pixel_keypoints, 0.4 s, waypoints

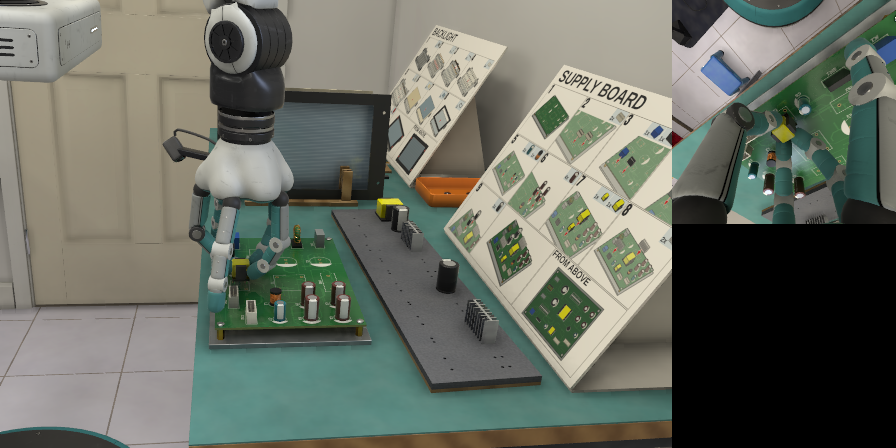R -108 45 764, -8 93 37, 99 1 17, 16, tips 0 -17 146, 89 -29 145, 8 13 145, -10 13 146, -89 -29 145. Base. Camera 376, 7 -93 -36

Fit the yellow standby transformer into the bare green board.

R408419502397566504415566500t500519488i501500499m493485490r507482489l500500500 B500500500
